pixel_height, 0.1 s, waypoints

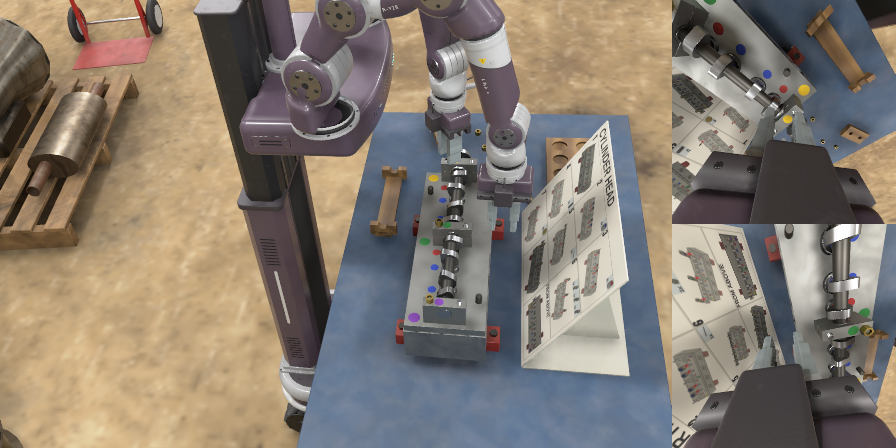R 197 993 993, 0 100 -1, -97 0 23, 27. L 121 988 1205, 0 100 0, -38 0 92, 27. Base. Camera 1196, -8 69 72, 99 12 0

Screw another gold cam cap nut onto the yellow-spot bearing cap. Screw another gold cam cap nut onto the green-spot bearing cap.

R511202183501397500500 L444130188500400501500 B500500500
